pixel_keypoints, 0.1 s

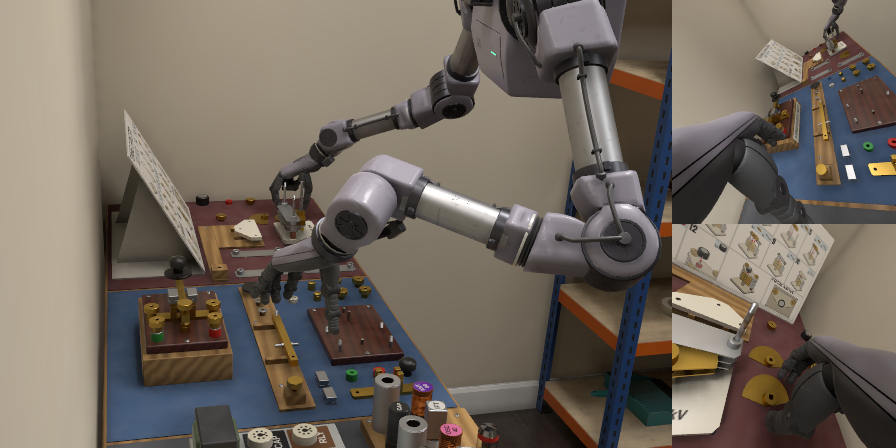R -114 -50 2119, -11 93 35, -98 -16 12, 46, tips 15 16 125, 23 76 126, 5 77 125, -11 40 66, -27 38 59. L -42 124 1209, -8 92 38, 66 33 -67, 96, tips 15 12 123, 26 -105 124, 5 -106 125, -16 -106 122, -40 -102 103. Base. Camera 721, 5 -94 -34

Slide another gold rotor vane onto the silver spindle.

R458415501463484502445479501t500511500i499490500m500490500r500500500l500500499 L476513500 B500500500
